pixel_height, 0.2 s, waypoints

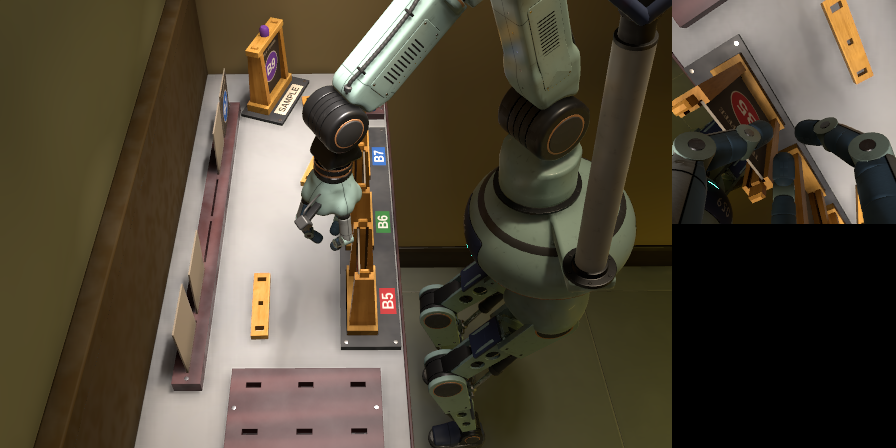R -17 897 761, -5 100 -2, -52 -1 85, 21, tips 0 -18 147, 16 9 147, -16 9 147. Base. Camera 1095, 0 75 66, 100 1 0

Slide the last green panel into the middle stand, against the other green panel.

R262233198499499502501t500500500i500500500m500500500 B499500500
